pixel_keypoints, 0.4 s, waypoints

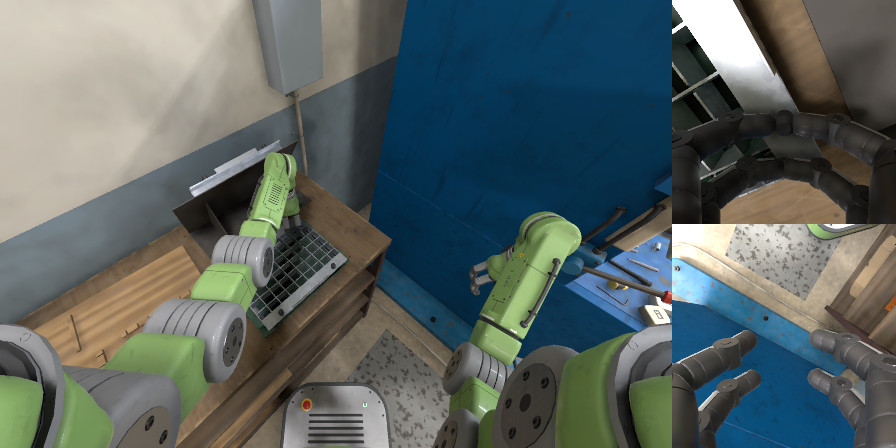R 415 173 710, 0 60 80, -97 -18 13, 40, tips 18 -28 146, 18 28 147, -18 28 147, -18 -28 147. L -155 -1 913, -1 60 80, -26 -77 58, 9, tips 19 12 131, 18 -13 130, -18 -5 130, -18 5 130. Base. Head 0 53. Camera 778, 1 -60 -80

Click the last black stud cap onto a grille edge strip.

R673562500663597499636589500t500500500i500500500m500500500r500500500 L450463497455490501456504494t499503500i500497500m500494500r500506500 B500500500
